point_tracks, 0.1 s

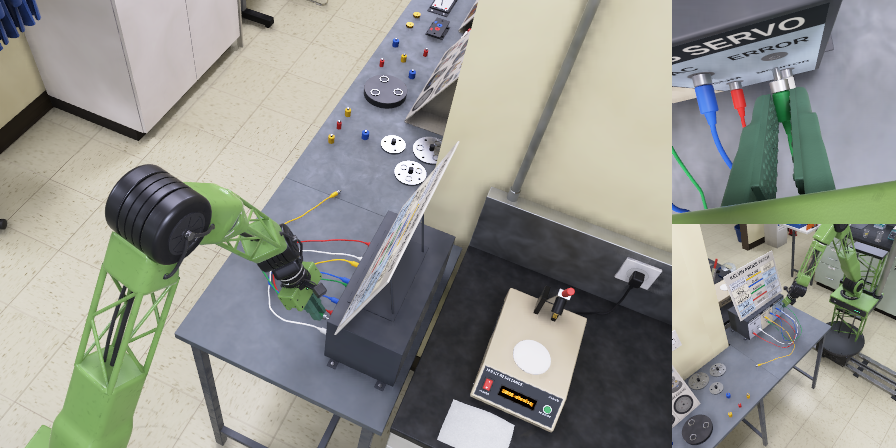R -37 226 1590, 41 71 57, -42 70 -57, 12. Base. Camera 1509, 5 -61 -79
0: (298.0, 282.9, 1.521)
1: (322.6, 310.4, 1.599)
2: (317.0, 320.5, 1.580)
base: (0.000, 0.000, 0.000)

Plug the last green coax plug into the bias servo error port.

0: (298.3, 283.3, 1.522)
1: (321.8, 312.7, 1.596)
2: (318.2, 319.1, 1.584)
